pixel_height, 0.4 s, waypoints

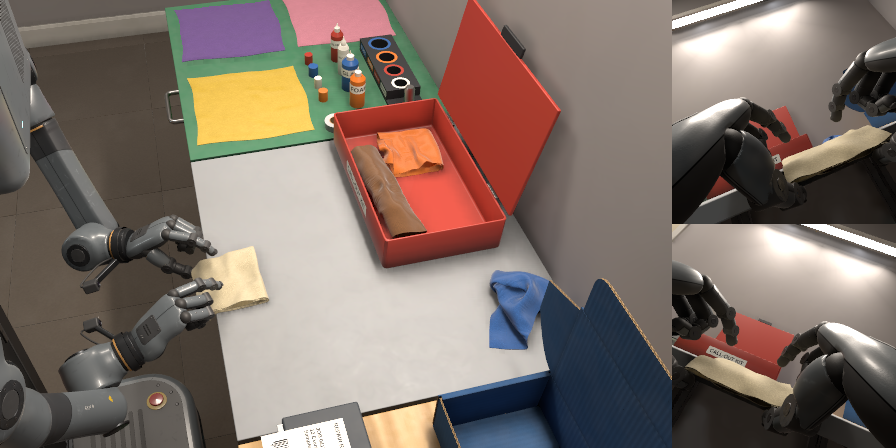R -207 962 741, 71 43 55, 45 -88 11, 35, tips 16 11 123, 27 81 125, 6 44 75, -13 40 67. L -232 962 840, 88 44 -17, -46 88 -11, 36, tips 17 -11 124, 27 -82 125, 6 -44 75, -13 -40 66. Base. Camera 971, 0 72 69, 100 -1 0

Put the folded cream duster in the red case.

R208302010500500500498t500503500i499498500r500500499 L201259010500500500498t500497500i500502500m500501500r500501499 B500500500
